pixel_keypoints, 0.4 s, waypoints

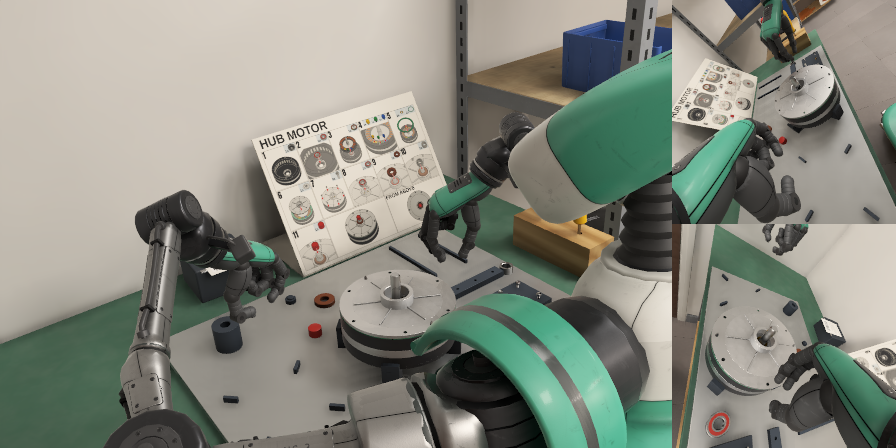R 192 46 1129, 8 88 48, -100 6 4, 21, tips 15 28 125, 24 65 126, 6 64 126, -10 40 66, -21 39 59. L -107 124 973, 10 88 46, -62 42 -67, 16, tips 17 -25 106, 17 -69 108, 6 -44 74, -10 -40 66, -21 -39 60. Base. Camera 742, -9 -88 -46

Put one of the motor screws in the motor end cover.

R645477547653571539632565551t500501500i500499500m500500499r500499500l500500501 L412519500418636502433619499t500500500i500500500m500500500r500500500l500500500 B500500500
